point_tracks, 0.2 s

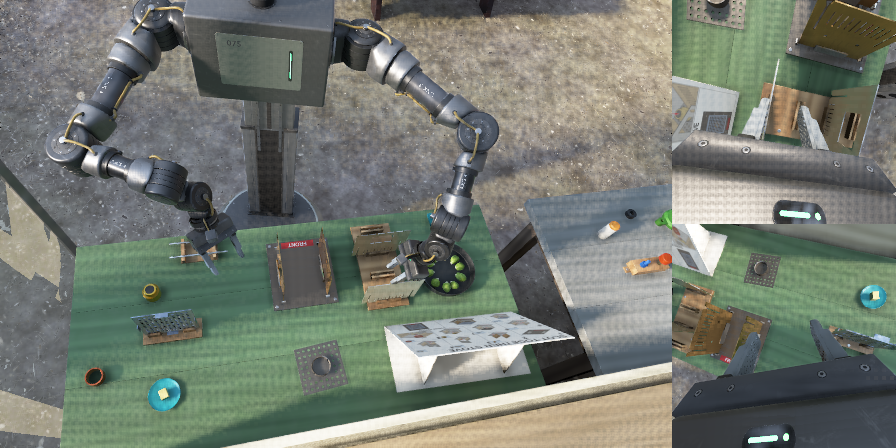R -286 98 1215, 28 79 54, -75 53 -38, 70. L 174 149 1394, -52 47 71, -18 -88 44, 40. Base. Camera 1460, 11 -47 -87
0: (206.7, 224.4, 1.150)
1: (240.6, 250.9, 1.233)
2: (211.8, 270.1, 1.198)
10: (418.2, 255.8, 1.308)
11: (390.1, 263.1, 1.407)
12: (394.7, 281.6, 1.381)
base: (0.000, 0.000, 0.000)

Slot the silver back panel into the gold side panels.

0: (206.7, 224.6, 1.150)
1: (240.6, 251.0, 1.233)
2: (211.8, 270.2, 1.198)
10: (420.2, 265.5, 1.319)
11: (392.3, 272.5, 1.418)
12: (397.2, 291.0, 1.391)
